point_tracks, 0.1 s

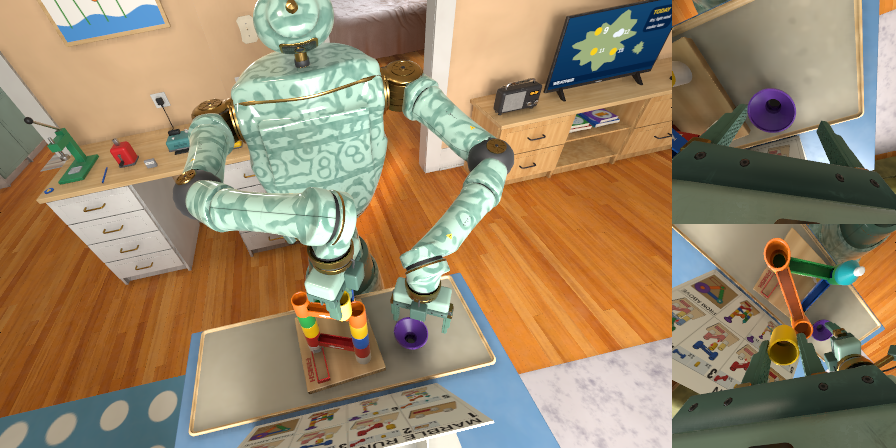R 9 141 595, 12 72 69, 40 -67 63, 36. L 193 221 761, 14 71 69, 92 16 -35, 98. Base. Camera 814, -13 -71 -69
0: (331.7, 258.4, 0.513)
1: (333.6, 314.7, 0.577)
2: (345.9, 289.3, 0.613)
10: (421.3, 289.6, 0.678)
11: (445.9, 326.5, 0.740)
12: (393.7, 313.0, 0.781)
base: (0.000, 0.000, 0.000)

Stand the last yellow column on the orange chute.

0: (341.2, 257.7, 0.511)
1: (343.5, 312.1, 0.578)
2: (353.2, 291.1, 0.607)
10: (421.0, 289.6, 0.678)
11: (445.7, 326.5, 0.740)
12: (393.4, 313.1, 0.781)
